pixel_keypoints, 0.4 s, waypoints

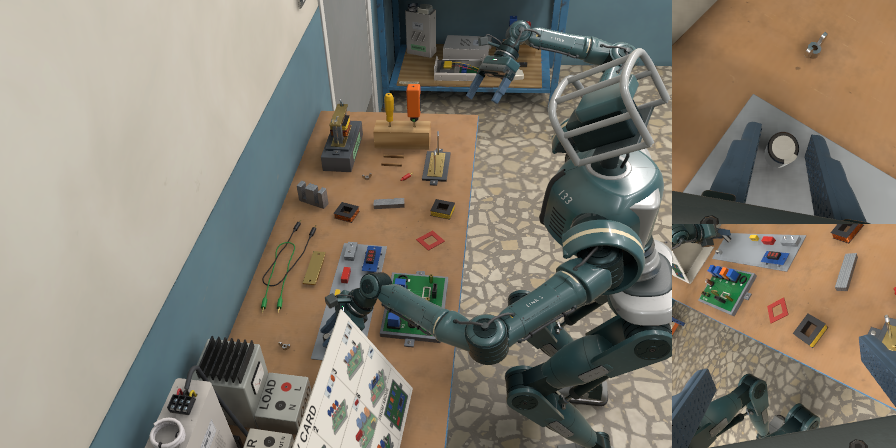R 429 -372 1913, -48 88 3, -43 -27 86, 110. L -22 285 1664, -57 67 49, -13 -66 74, 35. Base. Camera 1357, -11 -73 -67

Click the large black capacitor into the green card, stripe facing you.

L517623500490661492491671508 B500500500
